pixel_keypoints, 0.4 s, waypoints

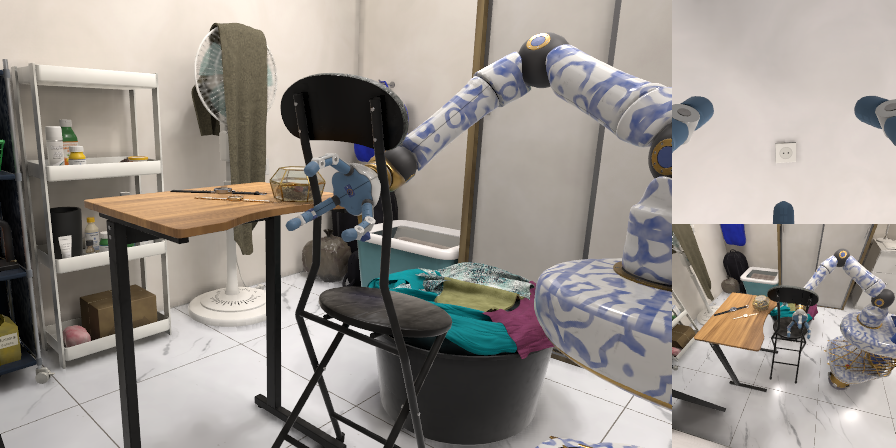R -28 -22 775, -58 36 -73, 64 -35 -68, 111, tips 0 -63 147, 55 32 147, -55 32 146. Base. Camera 875, 2 -98 -21

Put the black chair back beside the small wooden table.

R511463467440520468493473459t500500500i500501500m500501500 B500500500
